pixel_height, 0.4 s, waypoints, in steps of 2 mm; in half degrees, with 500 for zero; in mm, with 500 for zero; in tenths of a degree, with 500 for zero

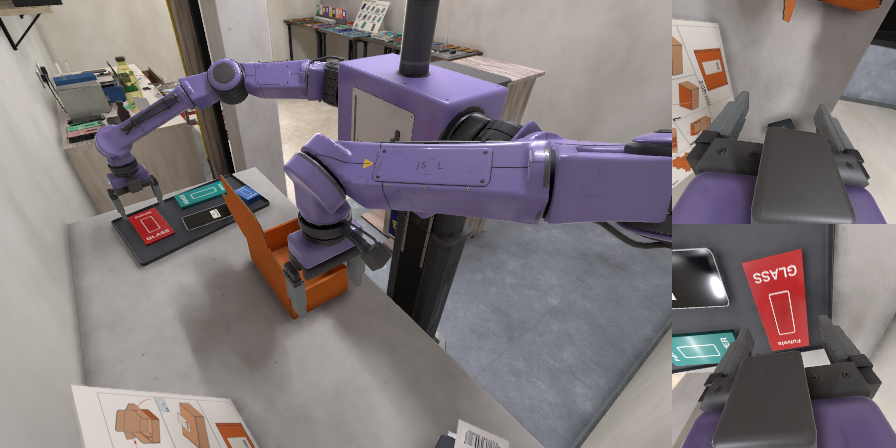R -575 588 806, 0 100 0, -74 0 -67, 94. L -12 412 343, 1 100 -1, 82 0 57, 94. Base. Camera 1465, 0 63 78, 100 0 0

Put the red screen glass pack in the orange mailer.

R149222409500500501500 L327290527 B500500500
